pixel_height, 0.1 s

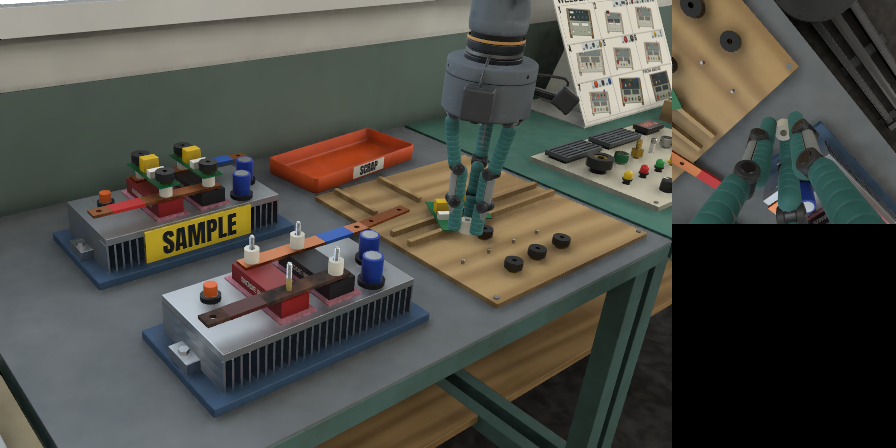R 183 382 787, 0 100 -1, 63 0 -78, 15. Camera 494, 3 45 89, 100 -6 0

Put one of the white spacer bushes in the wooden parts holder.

R487233082500500499496
